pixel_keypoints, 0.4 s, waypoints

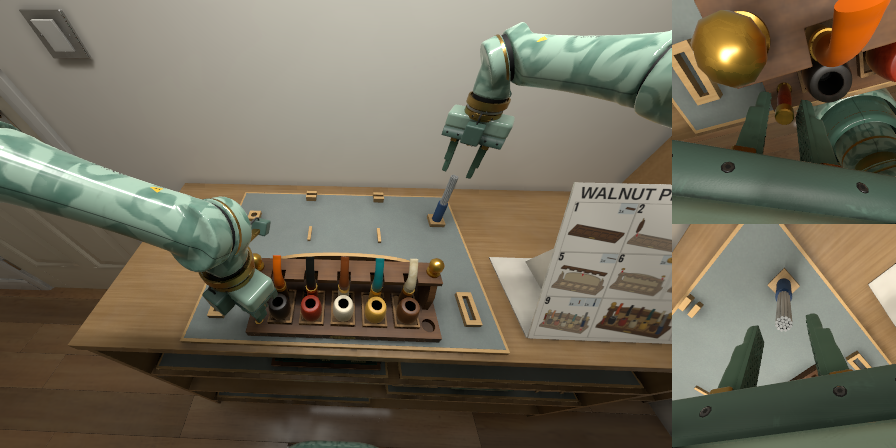R 274 -125 550, 0 68 73, 85 39 -36, 41. L -148 152 440, 0 68 73, 85 39 -36, 26. Base. Camera 506, 0 -68 -73

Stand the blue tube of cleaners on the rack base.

R635365562602430552628443554 L389552430 B500500500
